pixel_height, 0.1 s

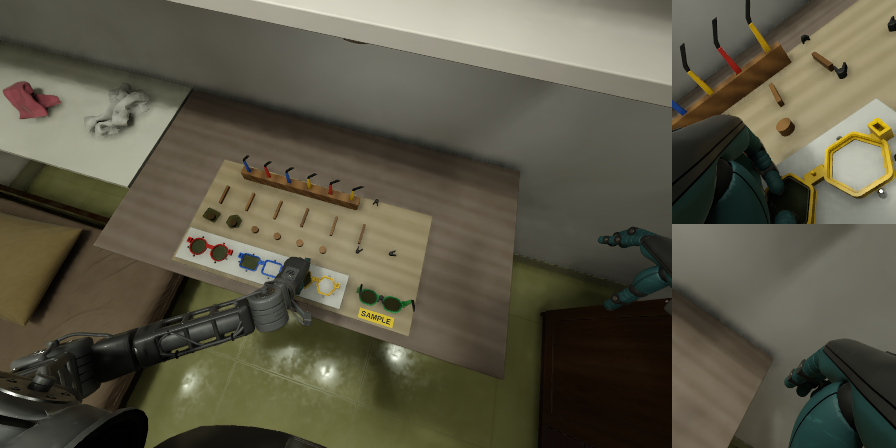R 477 480 99, 0 100 0, 30 0 96, 96, tips 15 -12 123, 21 106 124, 4 106 125, -13 107 122. L -95 798 143, 0 100 0, -28 0 -96, 8, tips 17 -29 106, 18 -62 107, 6 -44 73, -10 -40 65. Base. Head 17 69. Camera 821, 0 93 36, 100 0 0

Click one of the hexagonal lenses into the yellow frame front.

Rt500500500 L301278018500500500499t500499500i500498501m500500502r500500501
